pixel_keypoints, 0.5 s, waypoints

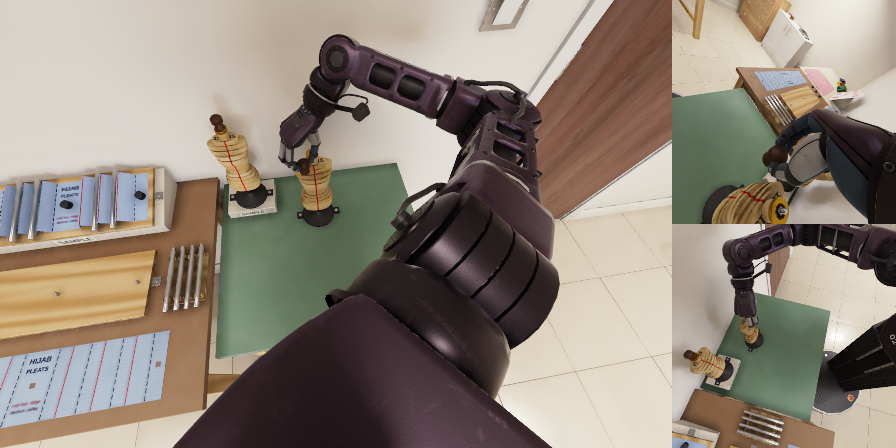R -67 -129 564, 1 49 87, -87 43 -24, 21, tips 13 23 104, 20 57 105, 6 56 104, -9 35 47, -18 35 42. Base. Head -49 61. Camera 731, 0 -49 -87

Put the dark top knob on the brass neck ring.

R464290529475365523466374525t501511497i499493498m500495498r500499501l500500500 B500500500 E501500
